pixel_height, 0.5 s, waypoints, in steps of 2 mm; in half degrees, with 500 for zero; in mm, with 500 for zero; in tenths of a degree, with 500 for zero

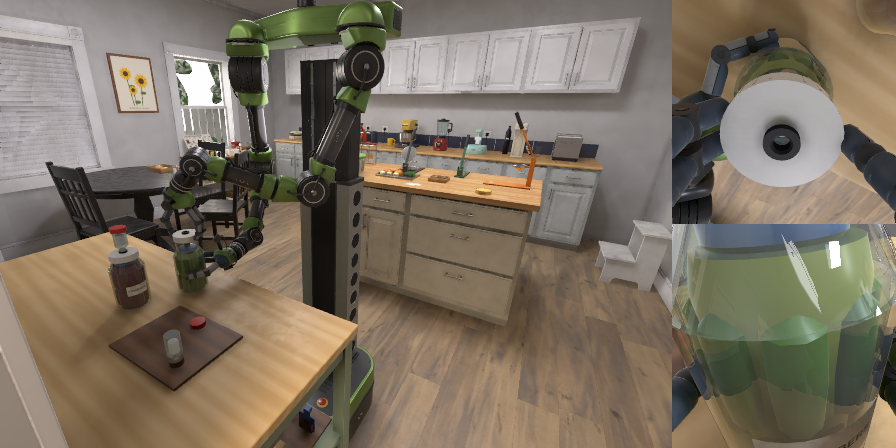R -470 508 932, -86 17 -48, -49 0 87, 81, tips 0 -46 145, 12 52 147, -12 53 146. L -466 385 938, 1 100 0, -99 1 13, 66, tips 0 41 145, 12 -41 147, -12 -42 147. Base. Camera 1438, 0 35 94, 100 -1 0

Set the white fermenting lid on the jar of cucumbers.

R188269465501500500485t500534494i500472498m500470498 L185239516499500500485t500484498i500514499m500514499 B500500500
